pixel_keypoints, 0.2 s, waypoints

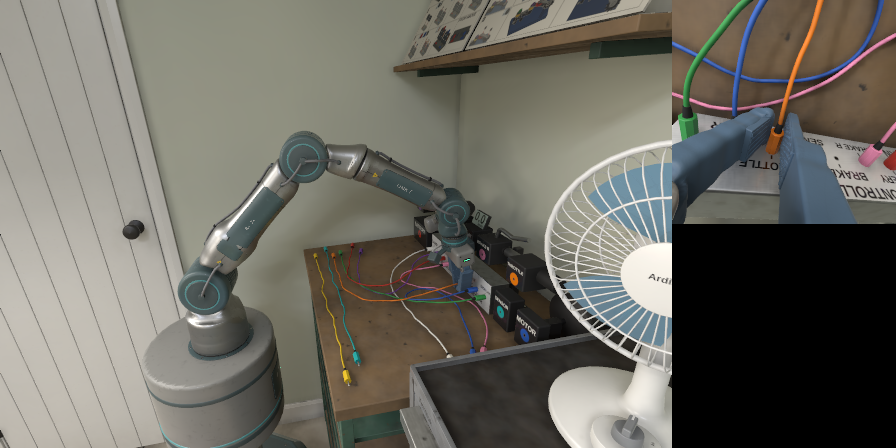R 344 166 1008, 25 84 48, -16 -46 88, 12. Base. Camera 568, -7 -93 -35

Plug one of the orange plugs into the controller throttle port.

R619536500626595496619581505 B500500500
